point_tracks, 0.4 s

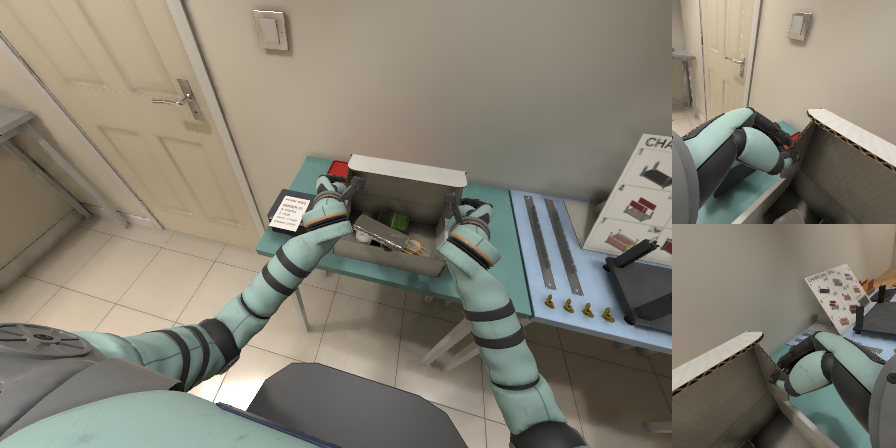R 271 -45 583, -17 -36 92, 98 -17 12, 0, tips 15 33 103, 17 47 104, 4 45 103. L 21 -96 628, 59 -20 78, 74 52 -43, 0, tips 15 -30 103, 19 -44 105, 3 -43 103. Base. Head 16 49. Camera 615, -1 -63 -78
0: (496.9, 222.2, 0.473)
1: (452.9, 203.6, 0.582)
2: (461.3, 202.1, 0.584)
3: (0.015, 0.033, 0.103)
4: (0.017, 0.047, 0.104)
5: (0.004, 0.045, 0.103)
10: (310.6, 187.7, 0.534)
11: (347.2, 184.9, 0.623)
12: (340.8, 181.0, 0.632)
13: (0.015, -0.030, 0.103)
14: (0.019, -0.044, 0.105)
15: (0.003, -0.043, 0.103)
base: (0.000, 0.000, 0.000)
head: (0.281, 0.854)

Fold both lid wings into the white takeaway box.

0: (487.9, 247.9, 0.487)
1: (446.2, 222.9, 0.593)
2: (454.3, 221.3, 0.596)
3: (0.013, 0.044, 0.099)
4: (0.017, 0.038, 0.101)
5: (0.004, 0.044, 0.103)
10: (308.0, 211.8, 0.548)
11: (345.6, 203.7, 0.634)
12: (339.5, 199.7, 0.642)
13: (0.014, -0.042, 0.099)
14: (0.017, -0.033, 0.100)
head: (0.281, 0.853)
